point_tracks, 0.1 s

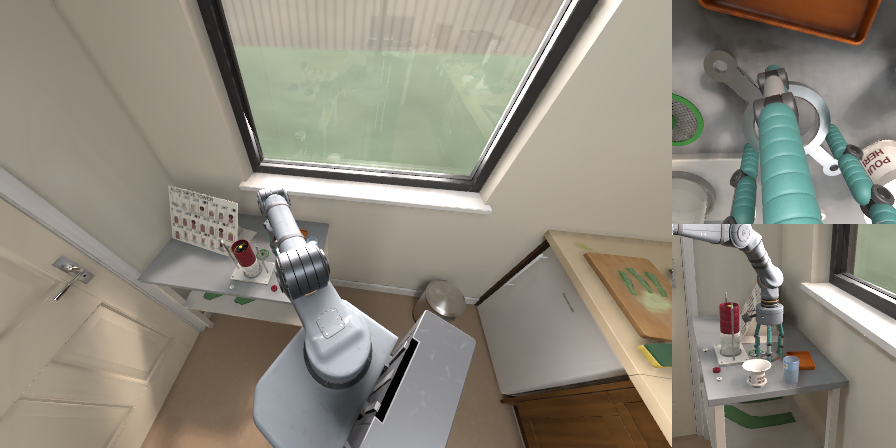R -265 131 1154, 0 67 74, 80 -44 41, 78. Base. Camera 991, 0 -67 -75
0: (279.3, 233.5, 1.065)
1: (275.0, 253.2, 1.134)
2: (291.9, 243.9, 1.173)
base: (0.000, 0.000, 0.000)

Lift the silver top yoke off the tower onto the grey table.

0: (280.0, 236.2, 1.079)
1: (275.9, 254.9, 1.149)
2: (291.9, 246.3, 1.186)
